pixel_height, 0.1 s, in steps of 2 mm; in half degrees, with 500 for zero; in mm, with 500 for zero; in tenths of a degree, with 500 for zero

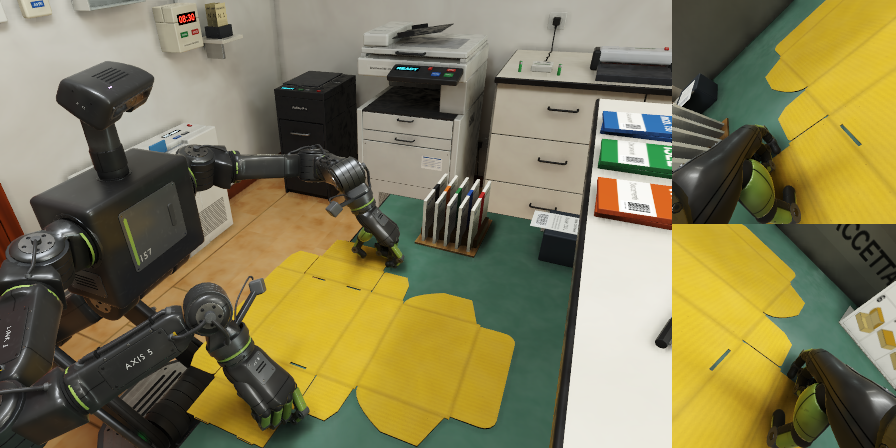R -138 659 500, -16 99 7, 88 17 -43, 30, tips 16 16 107, 16 78 108, 6 44 74, -10 40 66, -22 39 60. L 61 658 899, -15 99 8, -89 -17 43, 31, tips 16 -16 107, 16 -79 107, 6 -44 74, -10 -41 66, -21 -39 60. Base. Camera 1460, -2 52 85, 100 5 0

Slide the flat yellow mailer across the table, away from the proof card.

R269407405501500501501t500500500i499500501m500500500r499500500l501500500 L374258407500500501501t500500500i500500500m500500500r500500500l500500500 B500500500
